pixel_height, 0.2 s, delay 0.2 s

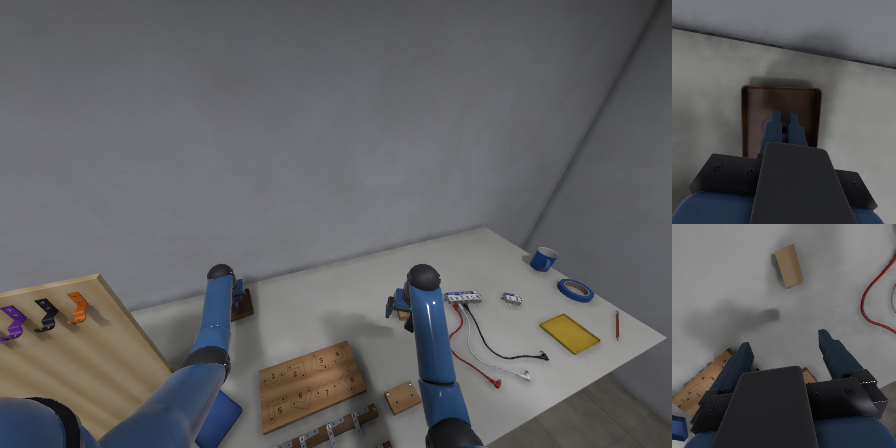R 220 645 460, 0 97 22, 98 4 -17, 94. L -406 765 623, -10 94 33, 95 -1 30, 11. Base. Camera 797, 0 54 84, 100 0 0

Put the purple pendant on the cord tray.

R403315152 L236299026500500500489 B500500500
